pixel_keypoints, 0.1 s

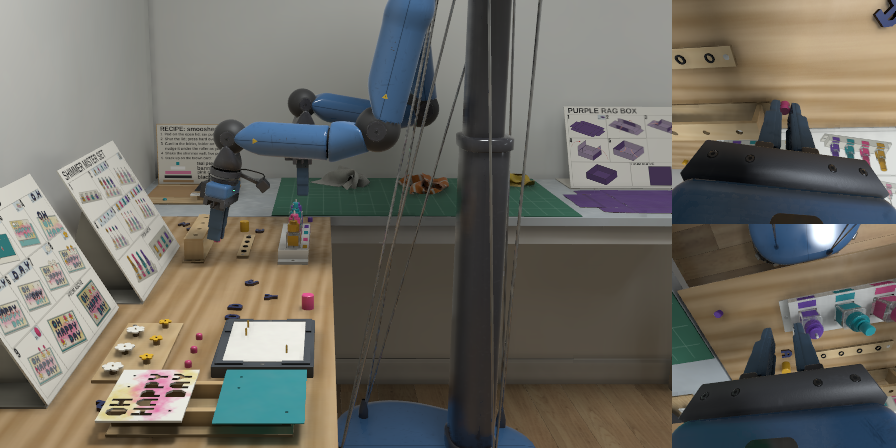R -86 -90 2152, -1 97 23, 1 23 -97, 27. L -269 22 1852, -18 95 26, -22 22 -95, 13. Base. Camera 536, 1 -97 -23

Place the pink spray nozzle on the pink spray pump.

R468385524468449524468454524 L405423516396501517400497513
